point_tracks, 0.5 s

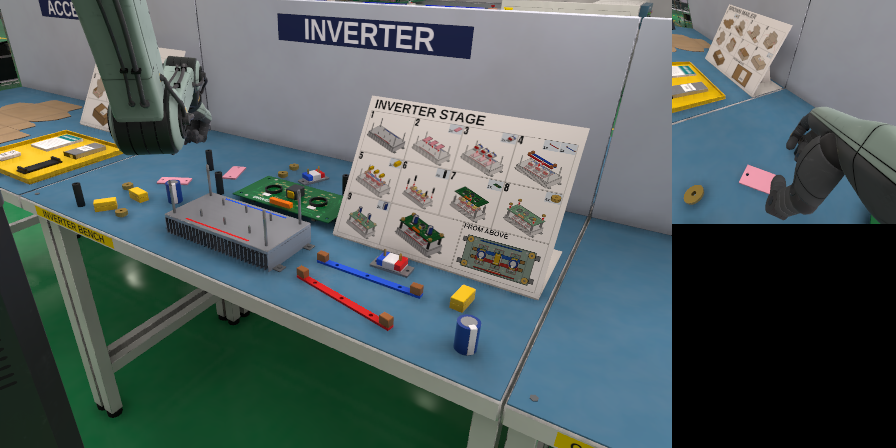R -396 -190 1279, -33 81 48, 16 -45 88, 29, tips 22 22 132, 22 89 130, 8 52 89, -13 49 80. Base. Camera 517, 0 -89 -46
0: (187.6, 104.0, 1.222)
1: (174.5, 151.1, 1.258)
2: (183.0, 144.8, 1.301)
3: (0.022, 0.022, 0.132)
4: (0.022, 0.089, 0.130)
5: (0.008, 0.052, 0.089)
6: (-0.013, 0.049, 0.080)
base: (0.000, 0.000, 0.000)

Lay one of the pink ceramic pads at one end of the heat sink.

0: (180.3, 118.9, 1.241)
1: (166.0, 164.6, 1.274)
2: (173.2, 157.8, 1.317)
3: (0.022, 0.023, 0.129)
4: (0.022, 0.089, 0.131)
5: (0.008, 0.052, 0.090)
6: (-0.014, 0.049, 0.080)
